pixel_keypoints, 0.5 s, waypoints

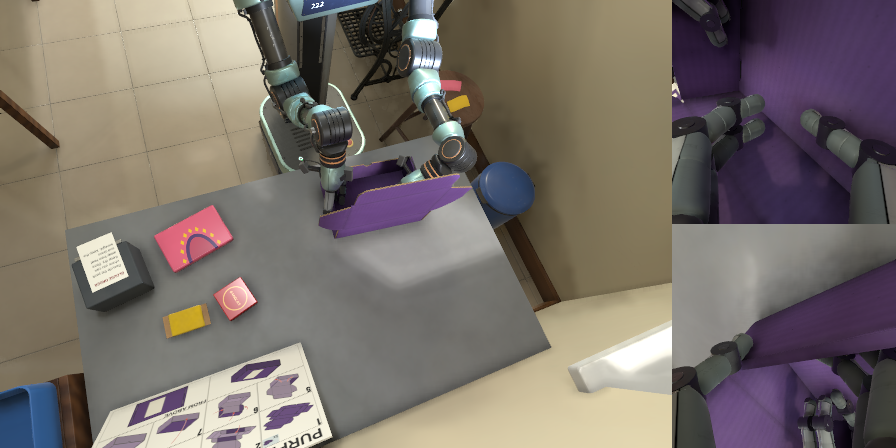R -4 -40 909, 2 69 72, 24 -70 67, 55, tips 0 -36 145, 12 42 147, -12 31 146. L 119 -40 947, -71 52 47, 54 -3 84, 30, tips 0 23 144, 12 -24 146, -12 -24 146. Base. Camera 895, 11 -33 -94

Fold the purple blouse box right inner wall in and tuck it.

R497422499496486513498471487t500516497i500479498m500491499 L578442526549479537535479508t500533504i500500500m500500500 B500500500
